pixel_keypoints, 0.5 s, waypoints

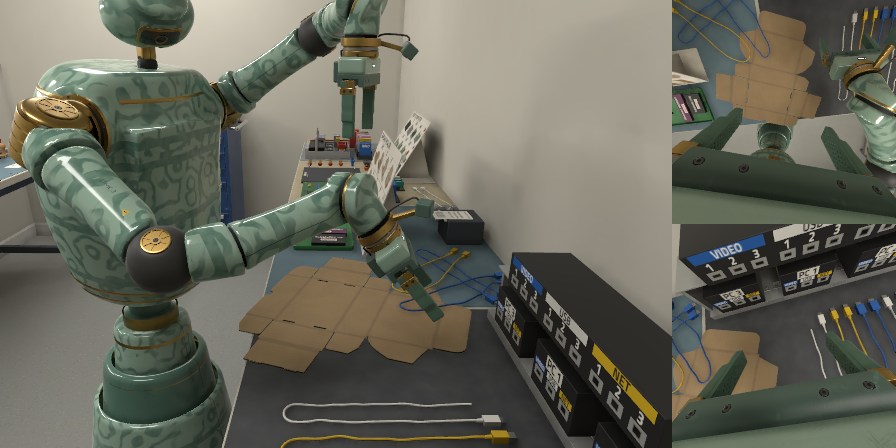R 153 116 791, 62 75 23, -4 31 -95, 110. L 41 -178 879, -1 94 34, -33 31 -89, 110. Base. Camera 1340, 2 -94 -34

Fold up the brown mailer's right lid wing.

R549534543571604538555658555 L523251500 B500500500
